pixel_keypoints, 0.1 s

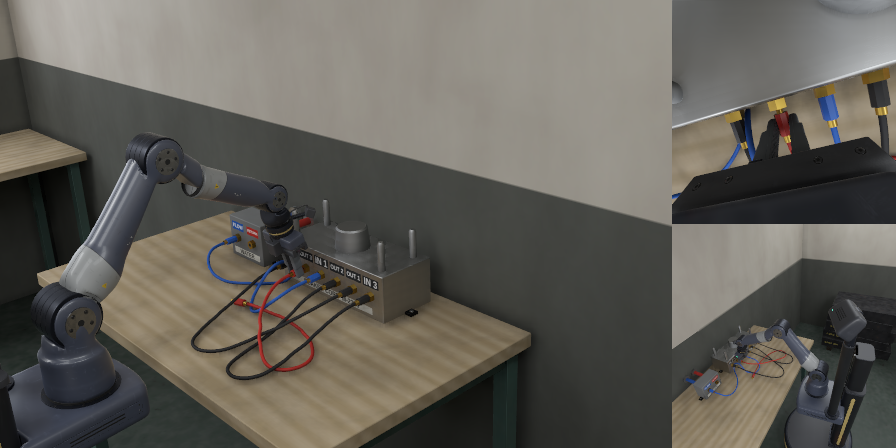R -101 118 2115, 26 82 51, 65 24 -72, 17. Base. Camera 938, -6 -93 -36

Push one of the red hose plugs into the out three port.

R448507503461563500465566506 B500500500
